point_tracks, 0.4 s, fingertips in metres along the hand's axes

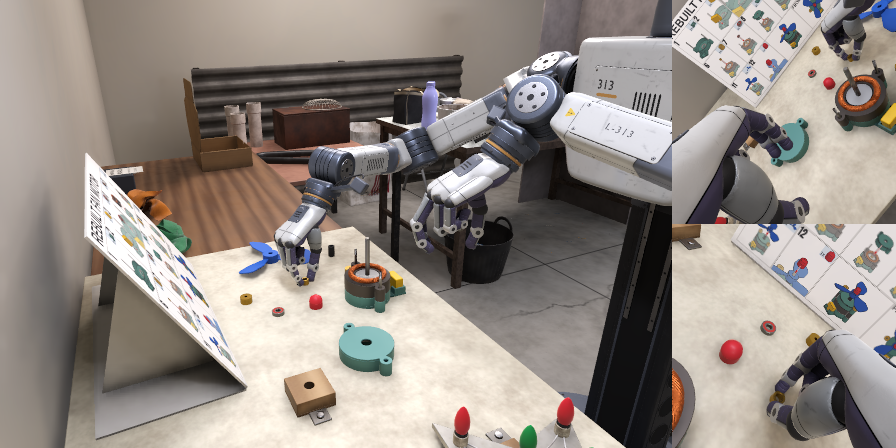R -60 102 913, 10 96 27, -78 25 -58, 1, tips 15 35 124, 16 59 125, 7 44 67, -10 40 59, -21 39 54. L 171 26 717, 2 93 38, 100 -4 5, 50, tips 15 -14 124, 24 -80 125, 6 -80 125, -10 -40 66, -21 -40 59. Base. Camera 462, -2 -92 -38
0: (296.0, 215.9, 0.881)
1: (308.4, 274.4, 0.919)
2: (299.4, 277.9, 0.907)
3 thumb: (0.015, 0.035, 0.124)
4 index: (0.016, 0.059, 0.125)
5 middle: (0.007, 0.044, 0.067)
6 ring: (-0.010, 0.040, 0.059)
7 little: (-0.021, 0.039, 0.054)
10: (454.6, 162.6, 0.672)
11: (471.6, 239.3, 0.719)
12: (425.5, 241.3, 0.716)
13 thumb: (0.015, -0.014, 0.124)
14 index: (0.024, -0.080, 0.125)
15 middle: (0.006, -0.080, 0.125)
16 ring: (-0.010, -0.040, 0.066)
17 little: (-0.021, -0.040, 0.059)
base: (0.000, 0.000, 0.000)

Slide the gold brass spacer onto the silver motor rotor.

0: (321.2, 179.3, 0.841)
1: (332.3, 242.4, 0.879)
2: (323.7, 245.3, 0.867)
3 thumb: (0.016, 0.039, 0.123)
4 index: (0.017, 0.054, 0.124)
5 middle: (0.006, 0.044, 0.067)
6 ring: (-0.010, 0.041, 0.059)
7 little: (-0.021, 0.040, 0.054)
10: (454.9, 162.4, 0.672)
11: (471.7, 239.1, 0.719)
12: (425.8, 241.2, 0.716)
13 thumb: (0.015, -0.015, 0.124)
14 index: (0.024, -0.079, 0.125)
16 ring: (-0.010, -0.040, 0.065)
17 little: (-0.022, -0.040, 0.058)
